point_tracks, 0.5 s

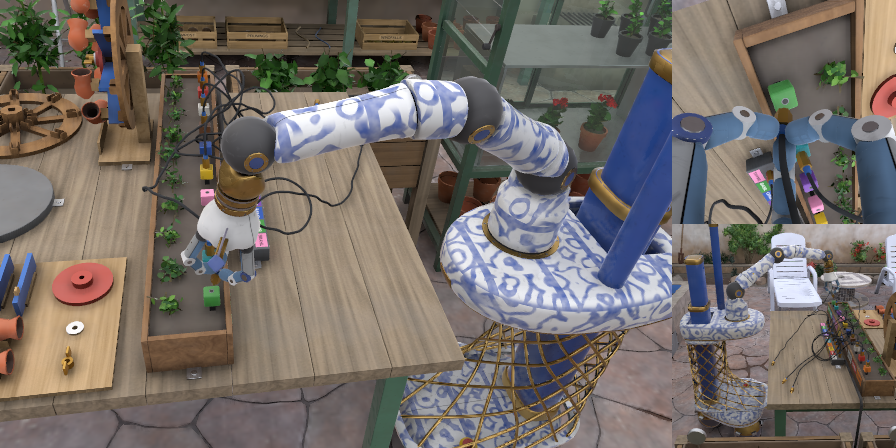R -186 74 907, -30 70 65, -78 -57 25, 6, tips 0 -13 134, 8 6 132, -8 5 132. Base. Camera 805, 9 -77 -63
0: (230.4, 216.4, 0.829)
1: (222.4, 275.2, 0.904)
2: (210.5, 265.6, 0.910)
3: (0.000, -0.013, 0.134)
4: (0.008, 0.006, 0.132)
5: (-0.008, 0.005, 0.132)
base: (0.000, 0.000, 0.000)

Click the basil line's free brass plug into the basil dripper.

0: (219.7, 210.2, 0.846)
1: (217.1, 274.5, 0.911)
2: (207.7, 268.2, 0.918)
3: (0.000, -0.002, 0.126)
4: (-0.002, -0.001, 0.124)
5: (0.001, -0.001, 0.124)
